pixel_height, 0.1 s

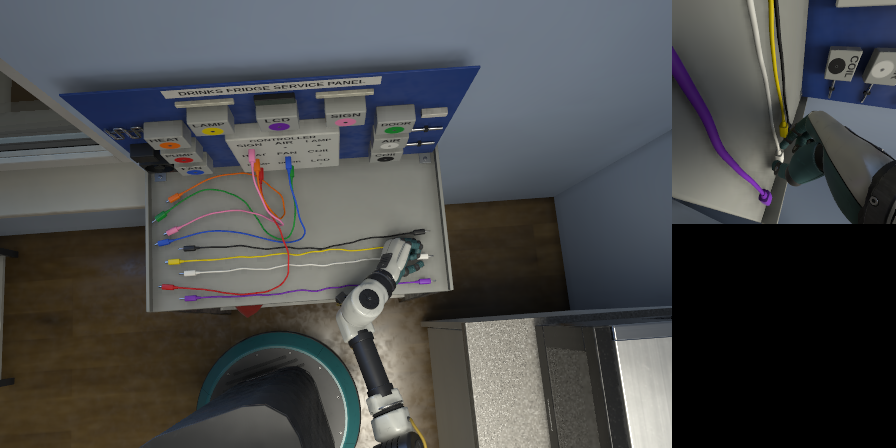R 190 1258 149, 79 61 7, -8 -1 100, 10, tips 15 29 124, 15 65 125, 6 43 74, -10 40 66, -22 39 59. Base. Camera 1270, 0 98 18, 100 0 0

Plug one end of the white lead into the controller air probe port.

R417256009499500500493t500505500i500495500m500500500r500500500l500500500 B500500500
